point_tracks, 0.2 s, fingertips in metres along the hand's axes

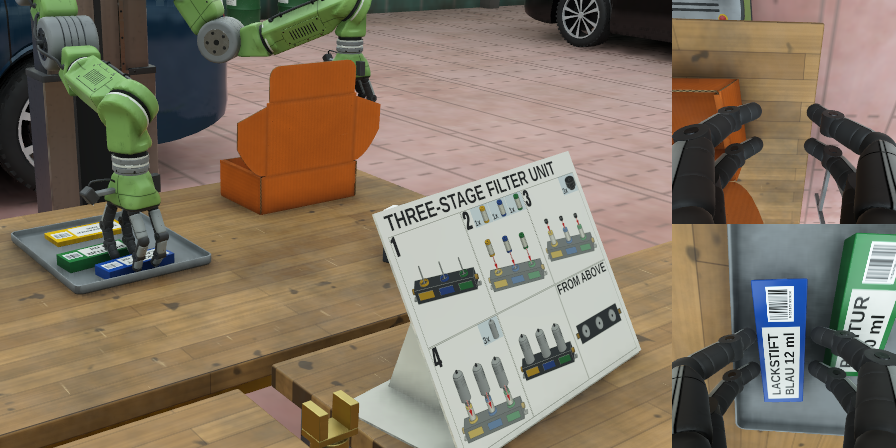R -340 53 1549, -3 94 34, -72 -26 65, 49, tips 19 -32 146, 18 33 146, -18 32 147, -18 -32 147. L 28 -241 2086, -2 95 32, 80 -18 57, 40, tips 19 28 147, 18 -28 147, -18 -28 146, -18 29 146. Base. Camera 602, 3 -94 -33
0: (130.9, 186.6, 1.509)
1: (145.8, 260.1, 1.527)
2: (122.3, 248.7, 1.571)
3 thumb: (0.019, -0.032, 0.146)
4 index: (0.018, 0.033, 0.146)
5 middle: (-0.018, 0.032, 0.147)
6 ring: (-0.018, -0.032, 0.147)
10: (348.4, 64.2, 2.048)
11: (357.6, 115.7, 2.103)
12: (336.5, 118.6, 2.069)
13 thumb: (0.019, 0.028, 0.147)
14 index: (0.018, -0.028, 0.147)
15 middle: (-0.018, -0.028, 0.146)
16 ring: (-0.018, 0.029, 0.146)
base: (0.000, 0.000, 0.000)

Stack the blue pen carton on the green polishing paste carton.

0: (131.4, 189.5, 1.510)
1: (146.3, 263.0, 1.528)
2: (123.0, 251.7, 1.572)
3 thumb: (0.019, -0.033, 0.147)
10: (348.5, 64.4, 2.047)
11: (357.7, 115.8, 2.103)
12: (336.6, 118.7, 2.069)
